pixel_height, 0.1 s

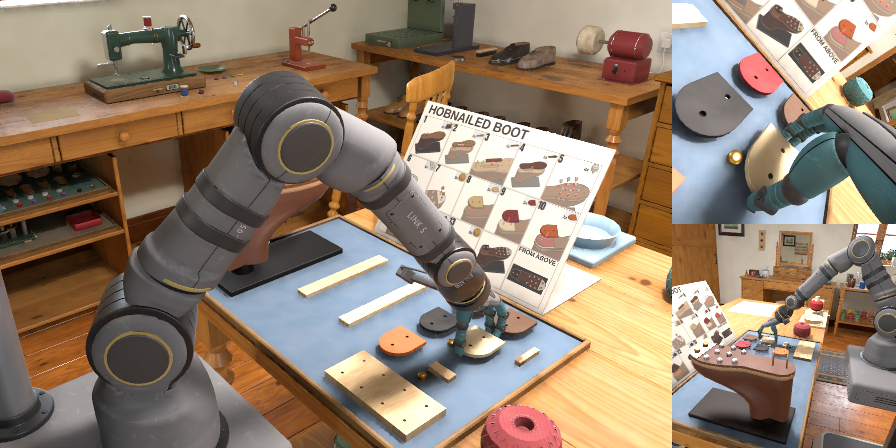R 212 580 795, 0 100 0, 77 0 64, 63, tips 13 1 105, 18 76 106, 3 77 105. Base. Camera 609, 0 43 90, 100 1 0

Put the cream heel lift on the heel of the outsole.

R473322057500500500485t500516501i500491501m500494500 B500500500
